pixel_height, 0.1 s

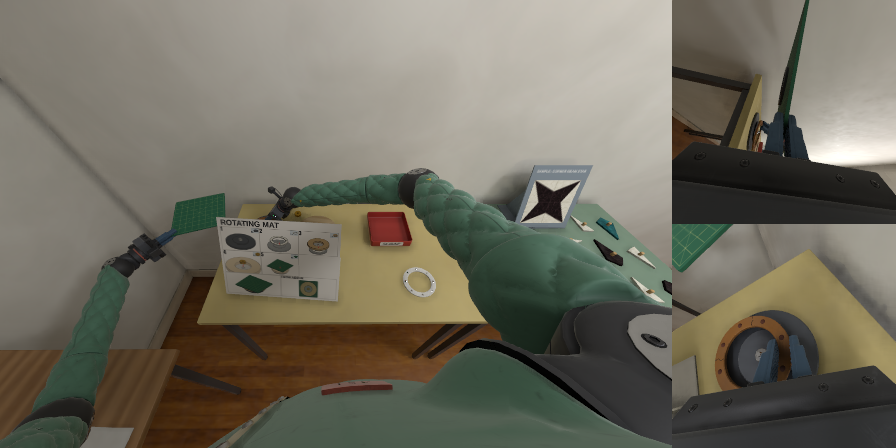R -311 773 723, -67 73 14, 28 7 96, 17. L -671 727 589, 58 0 82, 0 -100 0, 5. Base. Head -14 48. Camera 814, 0 75 66, 100 -1 0

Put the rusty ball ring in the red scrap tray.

R267213066500500500483 L173232088501500499495 B500500500
